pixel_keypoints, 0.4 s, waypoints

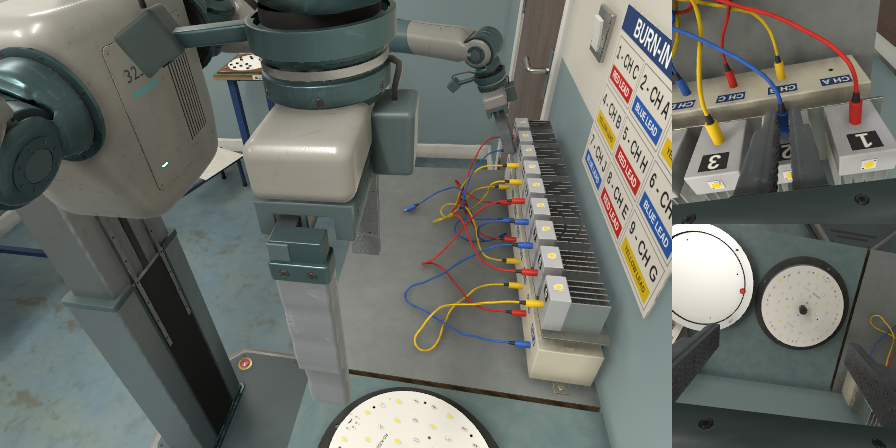R 11 58 322, 9 78 62, 21 -63 75, 128. L 432 -193 1077, 42 76 50, 25 -62 74, 11. Base. Camera 720, -9 -78 -62

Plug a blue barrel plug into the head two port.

R498408498491751498528519498 L659320500670378503671390496 B500500500
